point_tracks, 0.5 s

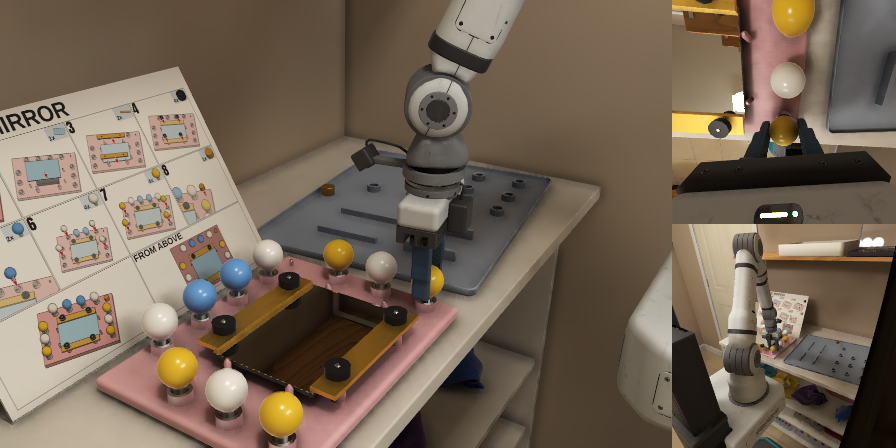R 111 69 861, 0 90 43, 41 -39 82, 38. Base. Camera 475, 0 -91 -41
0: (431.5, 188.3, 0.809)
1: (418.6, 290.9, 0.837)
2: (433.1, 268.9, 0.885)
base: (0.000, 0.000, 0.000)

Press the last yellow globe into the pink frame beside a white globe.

0: (431.2, 189.1, 0.809)
1: (419.5, 289.5, 0.841)
2: (431.6, 271.3, 0.881)
